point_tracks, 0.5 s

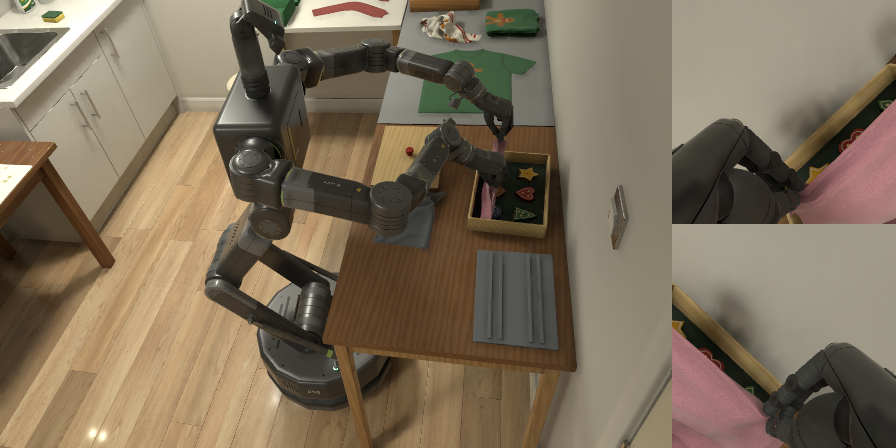R 438 -115 1527, 34 66 67, 94 -18 -30, 0, tips 16 38 125, 26 48 125, 7 50 125, -10 43 56, -22 42 51. L 497 -265 1660, 31 72 62, -82 -12 55, 0, tips 16 -41 124, 24 -49 125, 6 -42 122, -10 -43 56, -22 -42 51. Base. Camera 1232, -14 -68 -72
0: (487.0, 148.6, 1.447)
1: (489.9, 182.0, 1.530)
2: (497.3, 180.6, 1.524)
3: (0.016, 0.038, 0.125)
4: (0.026, 0.048, 0.125)
5: (0.007, 0.050, 0.125)
6: (-0.010, 0.043, 0.056)
7: (-0.022, 0.042, 0.051)
10: (495.2, 100.3, 1.586)
11: (497.2, 134.6, 1.666)
12: (503.8, 134.8, 1.655)
13: (0.016, -0.041, 0.124)
14: (0.024, -0.049, 0.125)
15: (0.006, -0.042, 0.122)
16: (-0.010, -0.043, 0.056)
17: (-0.022, -0.042, 0.051)
base: (0.000, 0.000, 0.000)

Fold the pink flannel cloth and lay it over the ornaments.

0: (504.1, 172.4, 1.484)
1: (510.8, 203.1, 1.564)
2: (518.0, 201.2, 1.556)
3: (0.017, 0.064, 0.115)
4: (0.020, 0.037, 0.120)
5: (0.005, 0.040, 0.120)
6: (-0.011, 0.042, 0.056)
7: (-0.021, 0.041, 0.052)
10: (510.8, 122.0, 1.628)
11: (516.2, 154.8, 1.700)
12: (522.8, 154.5, 1.688)
13: (0.017, -0.063, 0.115)
14: (0.020, -0.037, 0.120)
15: (0.005, -0.037, 0.119)
17: (-0.021, -0.041, 0.052)
